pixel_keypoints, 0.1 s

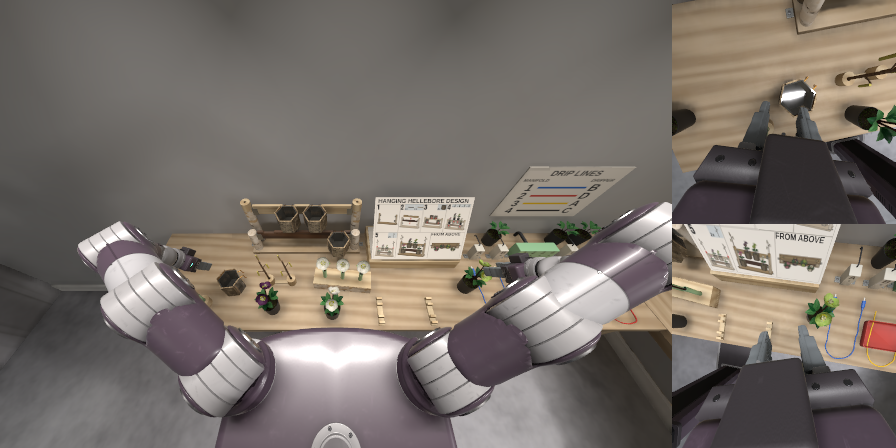R 510 145 720, -16 17 97, 95 -25 20, 40. L -518 158 871, 14 30 94, 93 28 -23, 40. Base. Head 0 52. Camera 1809, 0 -62 -79

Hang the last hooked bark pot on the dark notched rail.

R694568500 L349564551378573546367565545 B500500500
